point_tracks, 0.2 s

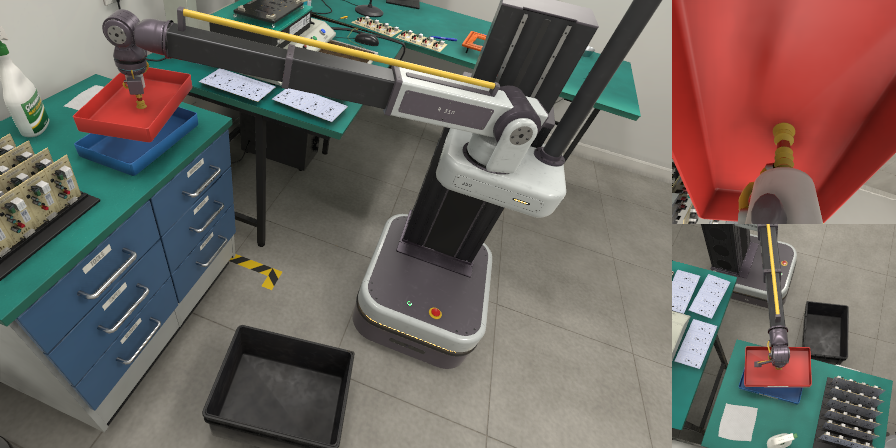R -508 -307 1031, -13 69 71, 93 -16 33, 0. Camera 1453, 13 -69 -71
0: (129.6, 60.0, 0.946)
1: (136.3, 105.5, 1.028)
2: (144.7, 105.1, 1.035)

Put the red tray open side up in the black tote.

0: (130.2, 59.9, 0.945)
1: (136.9, 105.6, 1.027)
2: (145.3, 105.1, 1.033)
